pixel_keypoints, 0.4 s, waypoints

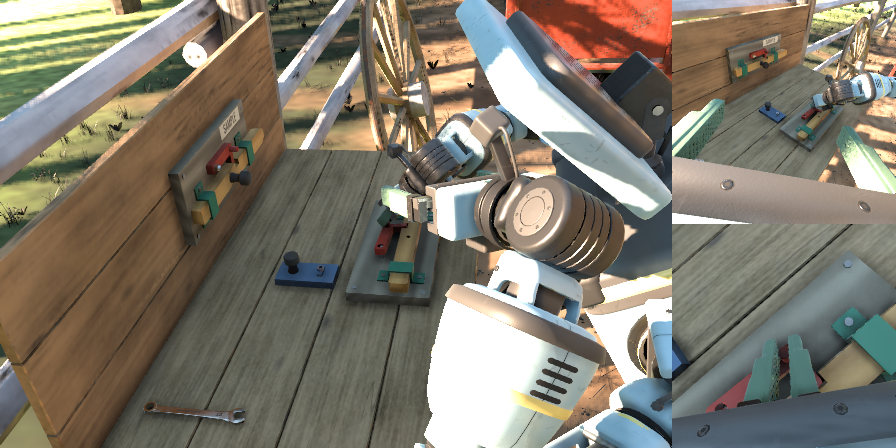R 106 -12 1382, -37 48 79, 68 -45 59, 11. L 115 -40 731, -35 -21 91, 93 -17 32, 110. Base. Camera 812, -9 -83 -54

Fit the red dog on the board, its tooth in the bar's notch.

R573447500545495503551489498 L664475500 B500500500
